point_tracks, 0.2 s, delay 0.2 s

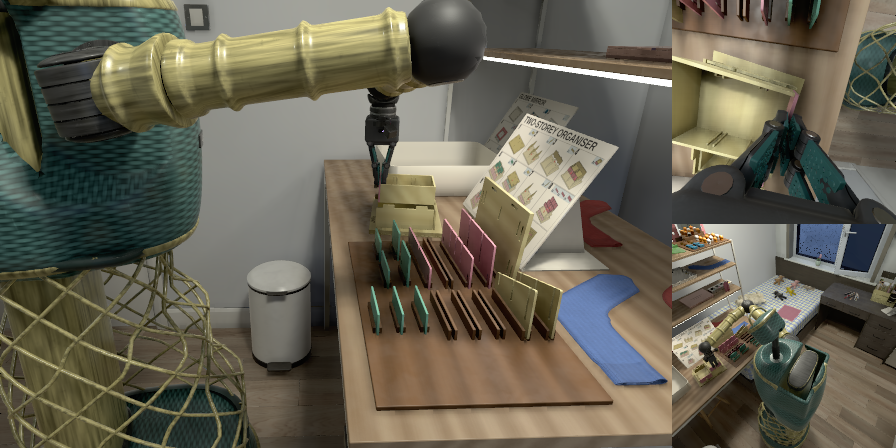R 112 -120 1203, 0 93 36, -99 -5 11, 4. Base. Camera 460, 1 -93 -37
0: (381.3, 126.9, 1.160)
1: (384.2, 175.1, 1.202)
2: (374.8, 174.8, 1.205)
base: (0.000, 0.000, 0.000)

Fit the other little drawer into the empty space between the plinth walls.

0: (380.7, 133.6, 1.167)
1: (383.1, 181.3, 1.209)
2: (375.1, 181.0, 1.211)
